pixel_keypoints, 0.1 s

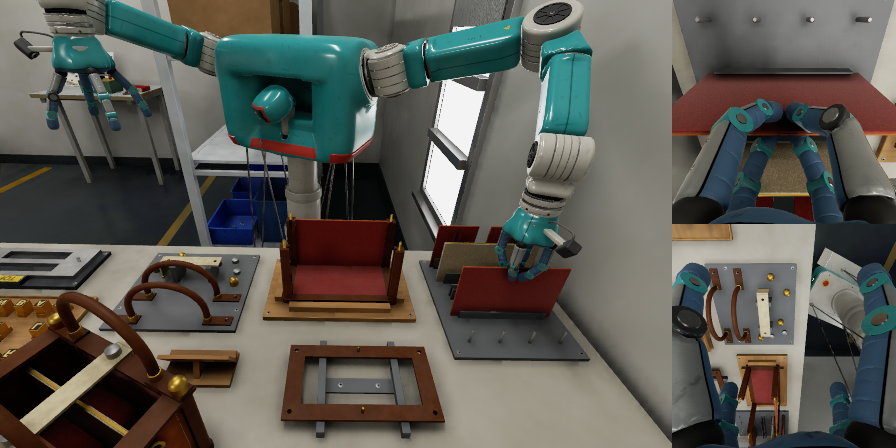R -424 -196 569, -2 85 52, 71 -36 61, 126, tips 0 -73 123, 72 0 123, 0 72 123, -72 0 123. L 329 87 573, -3 88 48, -70 33 -63, 9, tips 0 11 124, 11 0 125, 0 -11 124, -10 0 125. Base. Camera 1306, 3 -85 -53

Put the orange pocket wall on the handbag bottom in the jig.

R241225500t500500500i500500500m500500500r500500500 L699482500675573505679566496t500483490i478500484m500524484r525500483 B500500500
